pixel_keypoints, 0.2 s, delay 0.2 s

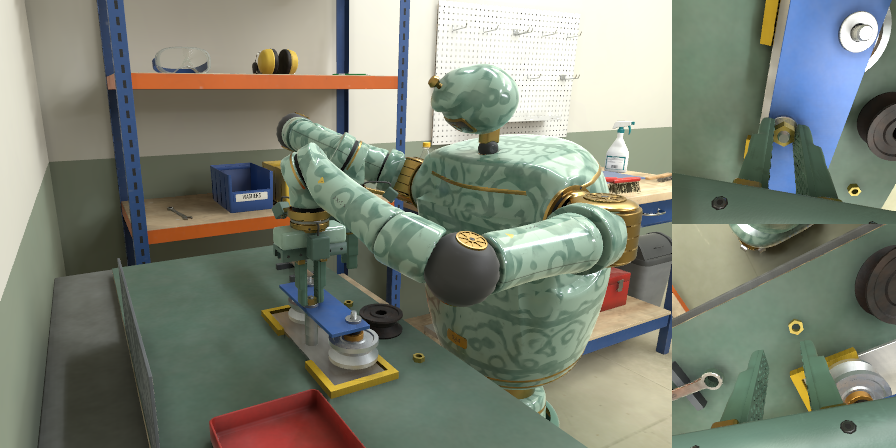R 27 72 1011, 2 97 26, 27 25 -93, 29. L -42 120 835, 0 97 26, 90 -11 41, 18. Base. Camera 446, 0 -97 -26

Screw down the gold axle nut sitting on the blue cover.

R511465500 L473502501487601504460609499
